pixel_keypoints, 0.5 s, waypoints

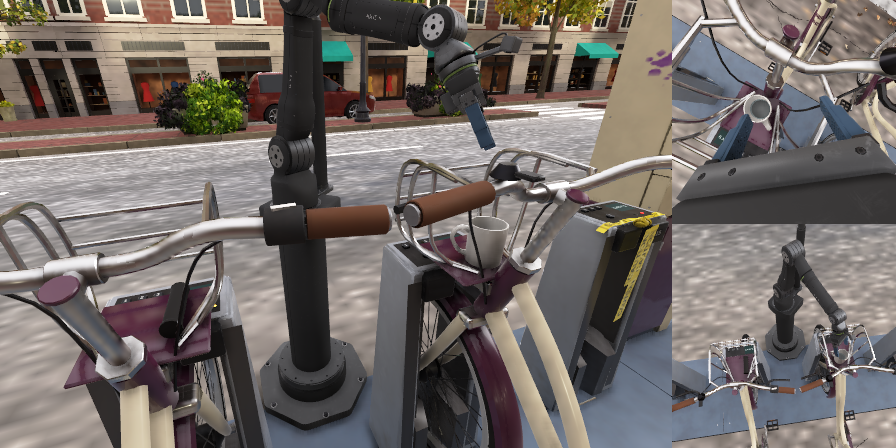R 279 -153 593, 36 93 -2, -47 16 -87, 96. Camera 431, -3 -91 -40

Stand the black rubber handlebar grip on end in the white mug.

R547302419583401356556380370
